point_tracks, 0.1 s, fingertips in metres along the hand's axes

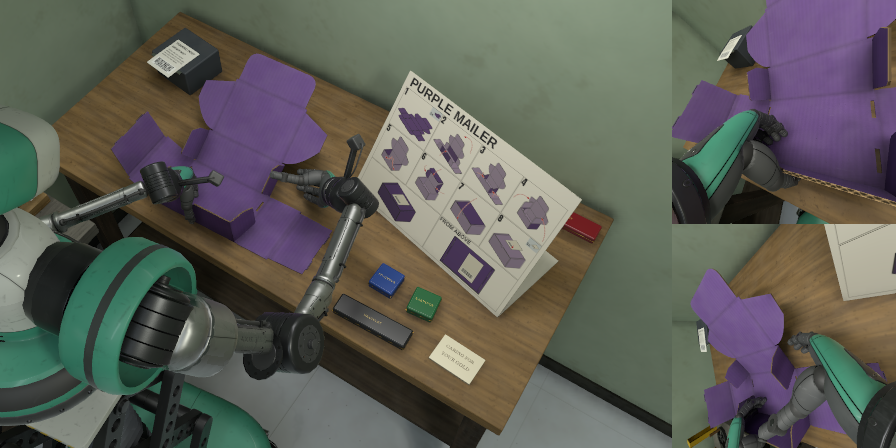R -103 -103 1503, -93 -17 32, 33 -6 94, 96, tips 15 -26 115, 21 117 118, 4 118 119, -13 118 115, -28 114 95. L -310 -40 1554, 7 61 79, 10 78 -61, 56, tips 15 -11 124, 21 -82 126, 4 -83 125, -12 -82 122, -28 -85 109. Base. Camera 2103, 0 -54 -84
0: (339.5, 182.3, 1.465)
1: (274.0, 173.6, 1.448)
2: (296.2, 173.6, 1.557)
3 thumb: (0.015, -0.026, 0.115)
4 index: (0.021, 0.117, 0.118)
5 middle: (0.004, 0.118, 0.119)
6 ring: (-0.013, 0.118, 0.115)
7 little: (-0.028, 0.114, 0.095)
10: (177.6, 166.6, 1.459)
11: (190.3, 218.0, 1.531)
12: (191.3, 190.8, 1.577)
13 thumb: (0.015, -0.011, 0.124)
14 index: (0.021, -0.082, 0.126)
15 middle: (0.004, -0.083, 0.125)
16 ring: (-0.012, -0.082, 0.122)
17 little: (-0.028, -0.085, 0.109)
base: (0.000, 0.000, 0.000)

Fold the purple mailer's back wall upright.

0: (336.2, 185.1, 1.484)
1: (273.3, 167.7, 1.464)
2: (293.8, 172.9, 1.575)
3 thumb: (0.015, -0.023, 0.117)
4 index: (0.021, 0.114, 0.119)
5 middle: (0.004, 0.115, 0.120)
6 ring: (-0.013, 0.115, 0.117)
7 little: (-0.028, 0.112, 0.096)
10: (178.0, 168.8, 1.468)
11: (190.7, 218.0, 1.541)
12: (191.6, 196.7, 1.580)
13 thumb: (0.015, -0.016, 0.124)
15 middle: (0.004, -0.081, 0.127)
16 ring: (-0.012, -0.083, 0.122)
